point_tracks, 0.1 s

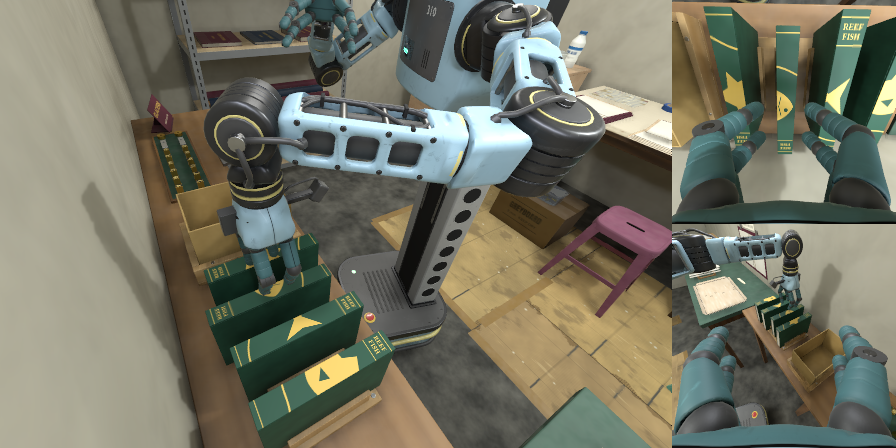R -32 -363 589, -9 92 -38, -99 -10 0, 112, tips 19 -66 131, 19 66 131, -19 66 131, -19 -66 131. L -98 63 447, -6 73 68, 51 61 -61, 42, tips 19 29 131, 19 -29 131, -19 -29 131, -19 29 131. Base. Camera 556, 6 -73 -68
0: (325.0, -5.4, 0.634)
1: (352.5, 37.9, 0.589)
2: (284.5, 31.2, 0.589)
3: (0.019, -0.066, 0.131)
4: (0.019, 0.066, 0.131)
5: (-0.019, 0.066, 0.131)
6: (-0.019, -0.066, 0.131)
10: (258.8, 202.1, 0.366)
11: (276.2, 281.2, 0.428)
12: (260.4, 251.9, 0.466)
13: (0.019, 0.029, 0.131)
14: (0.019, -0.029, 0.131)
15: (-0.019, -0.029, 0.131)
16: (-0.019, 0.029, 0.131)
base: (0.000, 0.000, 0.000)

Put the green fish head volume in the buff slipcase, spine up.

0: (324.9, -5.5, 0.634)
1: (352.4, 38.0, 0.589)
2: (284.4, 31.1, 0.589)
10: (262.0, 222.1, 0.385)
11: (278.1, 295.2, 0.447)
12: (262.8, 266.0, 0.485)
15: (-0.019, -0.029, 0.130)
